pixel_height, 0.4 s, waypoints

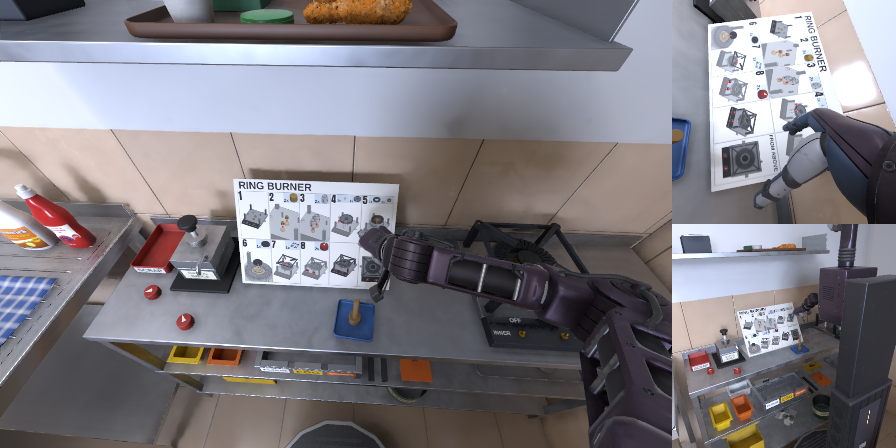R 92 499 357, 24 93 29, -61 -9 79, 81, tips 13 -10 103, 19 87 105, 5 90 105, -8 34 55, -18 33 50. Base. Camera 681, 0 74 67, 100 0 0

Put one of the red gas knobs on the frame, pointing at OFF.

R375255181501500500500t500500500i501502500m500500500r500500500l501500499 B488625500
